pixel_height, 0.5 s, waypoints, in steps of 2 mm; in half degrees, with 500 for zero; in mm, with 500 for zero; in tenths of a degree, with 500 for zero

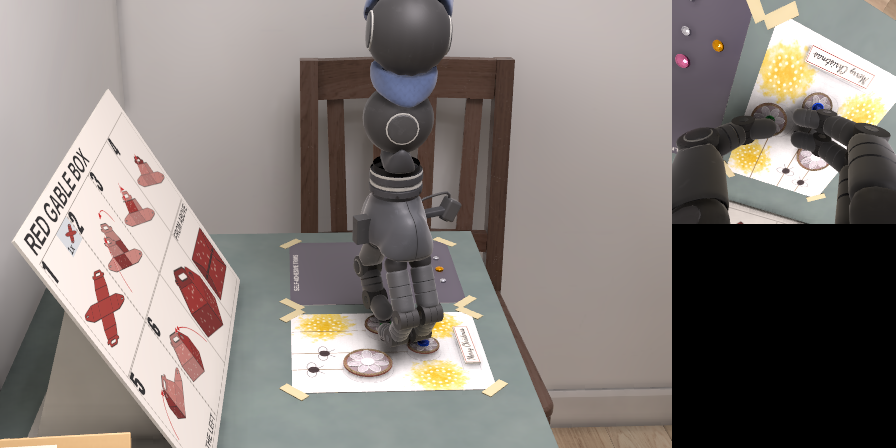R 72 614 1037, 0 100 1, 40 0 -92, 18, tips 0 -21 157, 15 19 161, -15 20 160. Base. Camera 1426, 0 42 91, 100 -1 0

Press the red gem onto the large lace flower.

R389300414499501500501t500499502i500500500m500500500 B500500500
